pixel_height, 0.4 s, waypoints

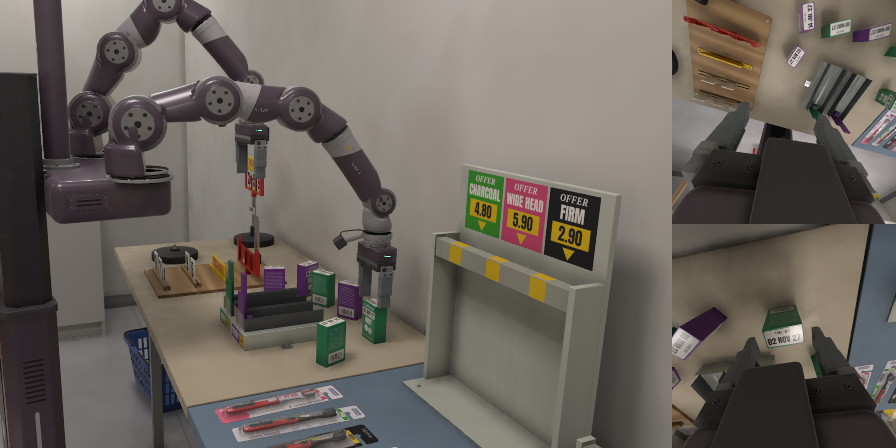R 101 466 1358, -1 100 0, 44 0 -90, 76. L -215 219 1609, 0 100 0, 55 0 -84, 94. Base. Camera 570, 1 21 98, 100 -3 0

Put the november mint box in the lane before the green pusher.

R374314061500500500494 L250170351 B500500500
